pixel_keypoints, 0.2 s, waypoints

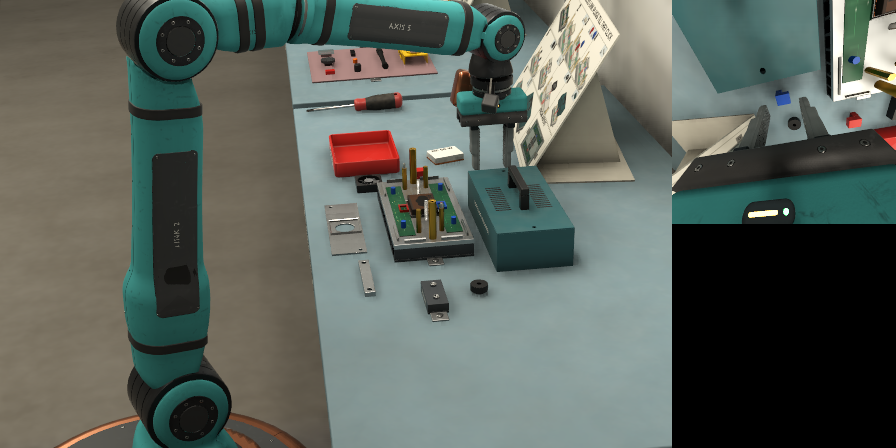R 266 -109 1853, 6 90 43, -100 8 -4, 42. Base. Camera 782, -5 -90 -43

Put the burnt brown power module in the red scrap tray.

R642291485663390485619395485 B500500500
